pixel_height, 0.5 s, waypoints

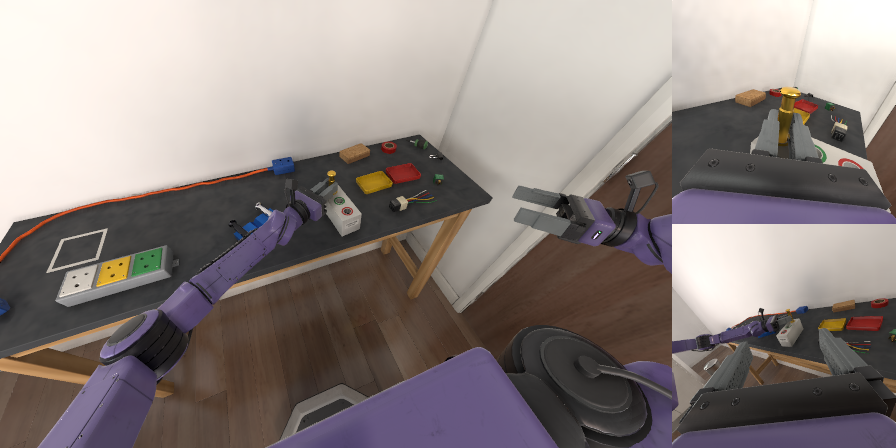R 379 346 345, -87 7 49, 49 21 84, 94. L -17 478 555, 62 0 79, 79 0 -62, 19. Camera 575, 0 76 65, 100 0 0

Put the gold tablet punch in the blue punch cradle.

R522203229 L327162179498497502481
